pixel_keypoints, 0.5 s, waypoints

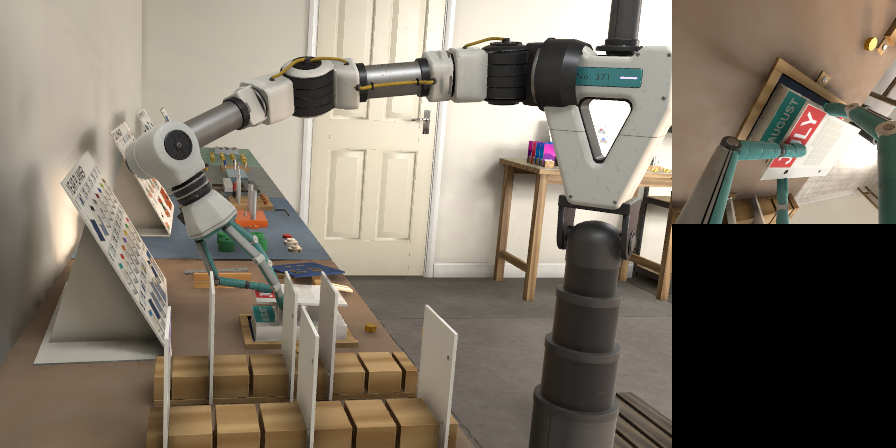R -125 128 1194, 47 84 27, 86 -50 6, 89, tips 0 23 184, 57 30 202, -57 30 202. Base. Camera 1222, 6 -98 -19

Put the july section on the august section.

R389524500401636499450593499t500500500i490498500m510498500 B500500500
